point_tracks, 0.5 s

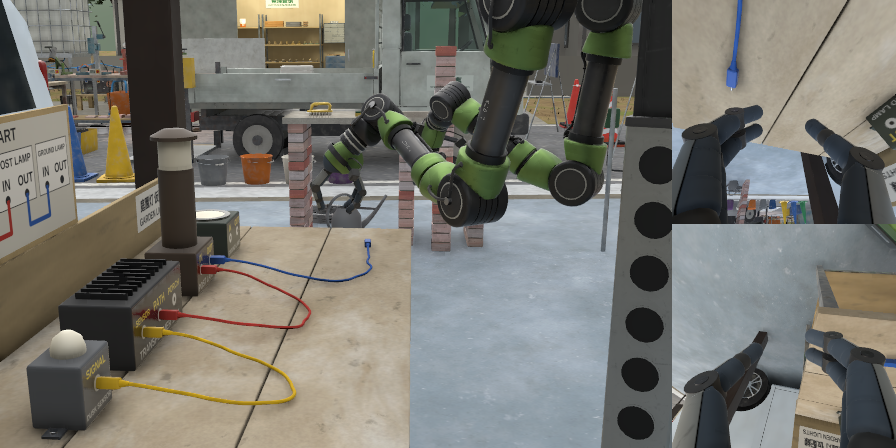R 214 -125 1956, -24 87 43, 1 44 -90, 46, tips 0 -32 146, 12 31 147, -12 31 147. L -1 -44 1747, -16 86 48, -96 -2 -27, 47, tips 0 33 146, 12 -31 146, -12 -31 147. Base. Camera 1290, -1 -97 -23
0: (432.6, 130.9, 1.904)
1: (417.4, 169.2, 1.985)
2: (420.1, 179.2, 1.926)
3: (0.000, -0.032, 0.146)
4: (0.012, 0.031, 0.147)
5: (-0.012, 0.031, 0.147)
10: (343.0, 156.1, 1.690)
11: (320.4, 203.1, 1.738)
12: (348.4, 204.0, 1.756)
13: (0.000, 0.033, 0.146)
14: (0.012, -0.031, 0.146)
15: (-0.012, -0.031, 0.147)
base: (0.000, 0.000, 0.000)

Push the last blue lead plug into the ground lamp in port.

0: (432.5, 130.9, 1.904)
1: (417.3, 169.1, 1.985)
2: (420.0, 179.2, 1.925)
4: (0.012, 0.032, 0.147)
5: (-0.012, 0.032, 0.147)
10: (373.3, 169.2, 1.703)
11: (352.4, 214.7, 1.761)
12: (381.1, 217.9, 1.761)
13: (0.000, 0.032, 0.146)
14: (0.012, -0.032, 0.146)
15: (-0.012, -0.032, 0.147)
